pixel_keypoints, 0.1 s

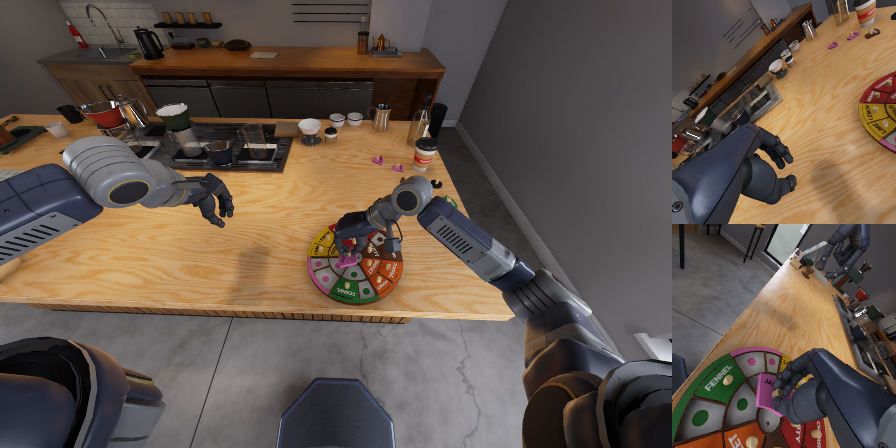R 36 72 603, 0 65 76, -98 -15 13, 6, tips 15 36 125, 24 58 126, 6 55 125, -10 40 65, -21 39 58. L -258 -15 512, 0 65 76, -5 76 -65, 15, tips 15 -32 125, 24 -62 126, 6 -61 125, -9 -40 66, -21 -39 59. Base. Camera 1531, 0 -65 -76

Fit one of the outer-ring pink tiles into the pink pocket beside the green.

R502506474505548480498549473t500502499i500499499m500499500r500500500l500500500 L362425500t500500500i500500500m500500500r500500500l500500500 B500500500
